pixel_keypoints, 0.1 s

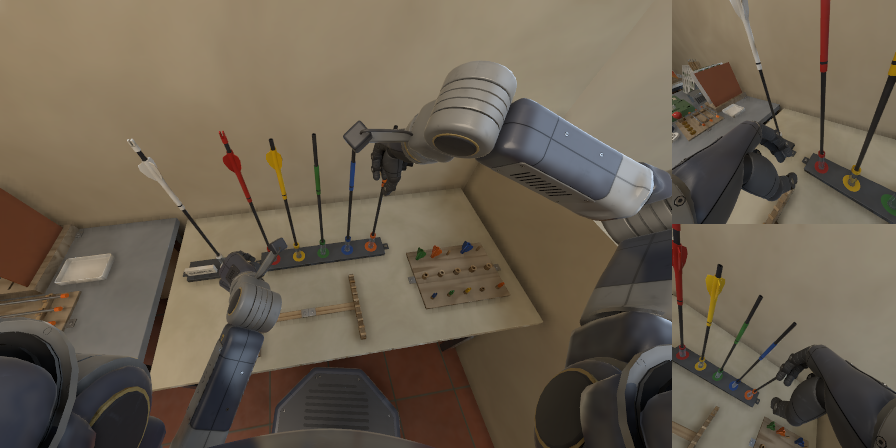R 91 -81 478, -3 57 82, -16 -81 56, 24, tips 15 27 124, 23 67 125, 6 66 125, -10 40 66, -21 39 60. L -200 105 631, 12 16 98, 88 44 -18, 22, tips 16 -28 125, 24 -66 125, 7 -65 126, -10 -40 66, -21 -39 60. Base. Camera 789, 0 -59 -81

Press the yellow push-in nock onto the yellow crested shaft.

R581376580567462567562441558t499500499i500500500m500500500r500500500l499500499 L395561500428568499412554501t500500500i500499500m499499500r500500500l501500499 B500500500
